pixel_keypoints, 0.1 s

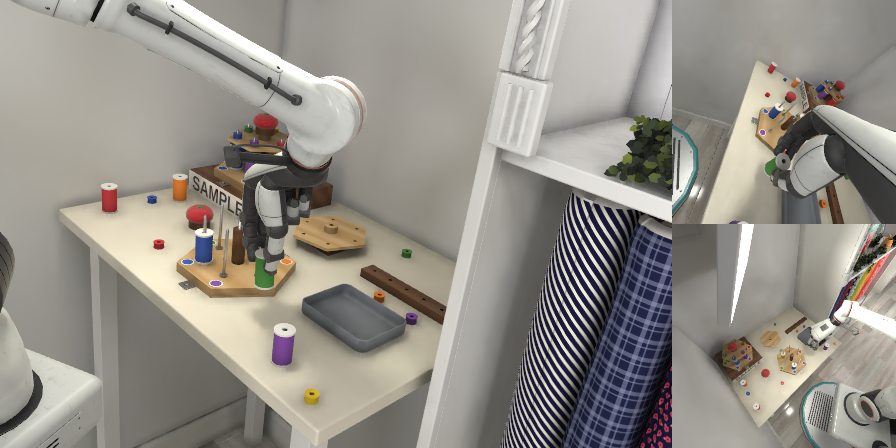R -108 47 1007, -10 91 41, -38 -41 83, 23, tips 20 42 177, 34 86 179, 9 87 178, -14 58 83, -30 58 75. Camera 587, 12 -91 -41

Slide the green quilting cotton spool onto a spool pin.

R427394522424509528419498515t502516496i499491497m500494498r499501498l500501498
